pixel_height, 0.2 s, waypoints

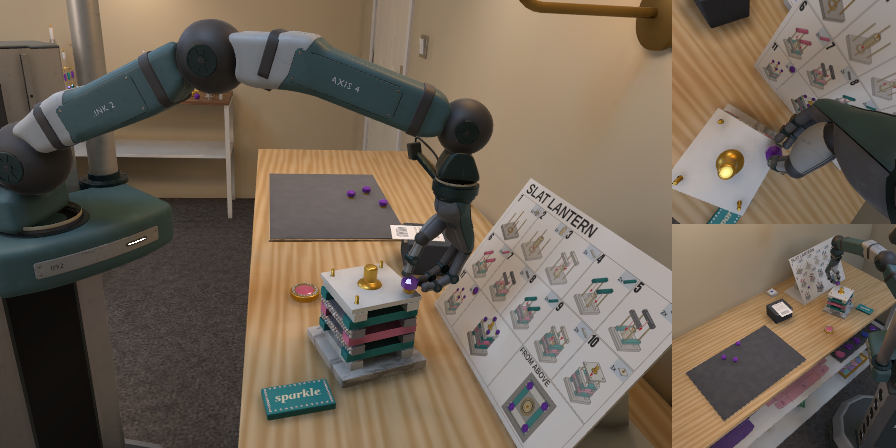R 145 384 719, -58 80 -16, 77 60 21, 22, tips 14 29 124, 22 65 126, 4 66 126. Base. Camera 545, 2 39 92, 100 -5 0

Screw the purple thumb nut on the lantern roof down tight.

R414272161500443500499t500500500i500499500m500500500 B500500500
